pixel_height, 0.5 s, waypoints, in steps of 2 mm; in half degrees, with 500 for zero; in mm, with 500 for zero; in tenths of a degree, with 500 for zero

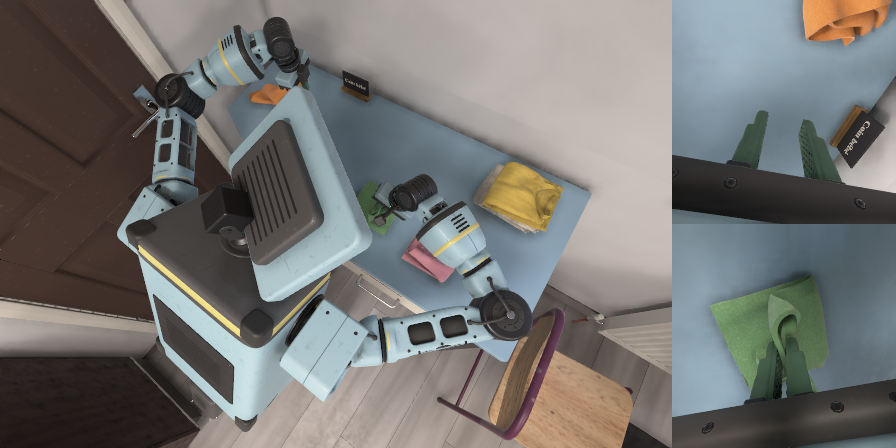R 42 854 406, -37 89 27, -76 -46 46, 6. L -184 750 768, 9 99 12, 43 -15 89, 34. Base. Camera 1746, -10 92 38, 99 10 0

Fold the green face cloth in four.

R370197461489500485499 L302091498 B500500500
